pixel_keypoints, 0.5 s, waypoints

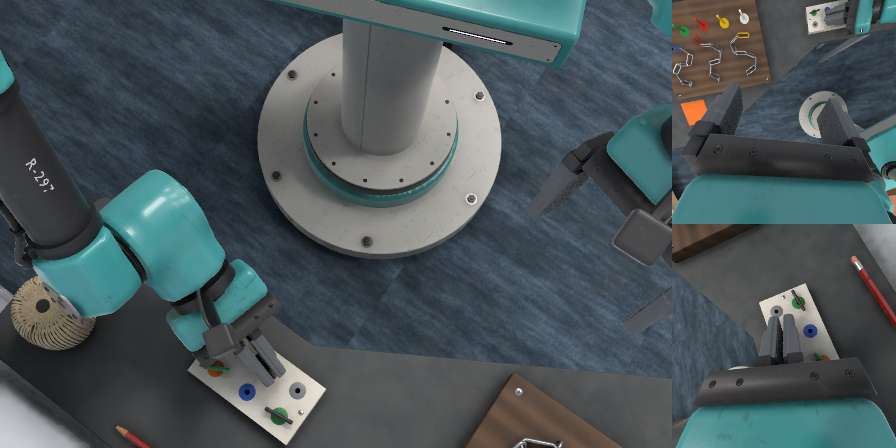R -72 146 805, 53 77 36, -76 61 -20, 4. L 189 21 560, -40 58 71, -57 -76 31, 94. Camera 854, 0 -29 -96

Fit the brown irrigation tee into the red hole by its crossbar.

R360580499444690502413729497 L874378500
